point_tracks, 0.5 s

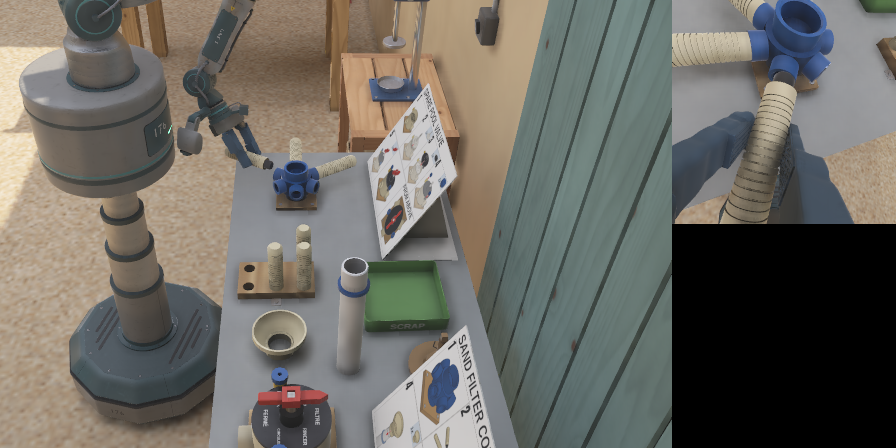R -243 -169 1883, 46 84 29, -46 51 -73, 32. Base. Camera 1192, 3 -76 -65
0: (223.8, 122.6, 1.848)
1: (251.4, 157.0, 1.902)
2: (240.9, 165.4, 1.864)
base: (0.000, 0.000, 0.000)

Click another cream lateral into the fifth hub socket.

0: (223.6, 124.4, 1.851)
1: (247.5, 161.4, 1.894)
2: (243.5, 164.6, 1.879)
